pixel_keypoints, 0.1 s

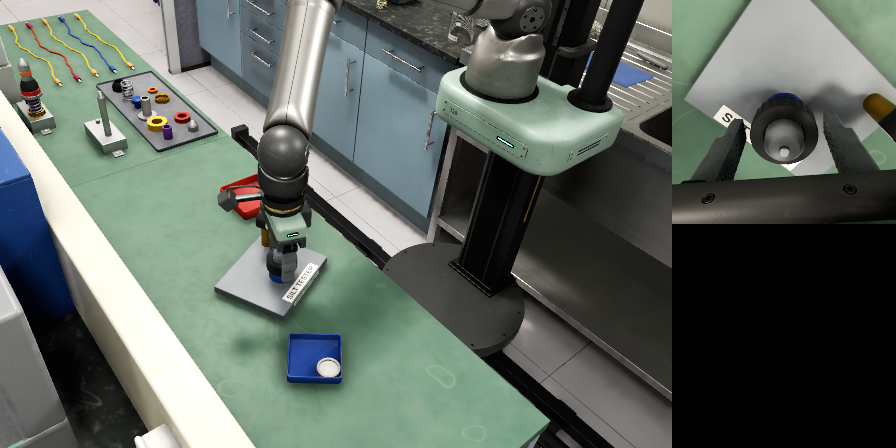R -93 62 1022, -7 76 65, -34 -63 70, 66. Camera 768, 7 -76 -65

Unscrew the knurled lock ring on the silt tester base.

R446471500452578500439528501
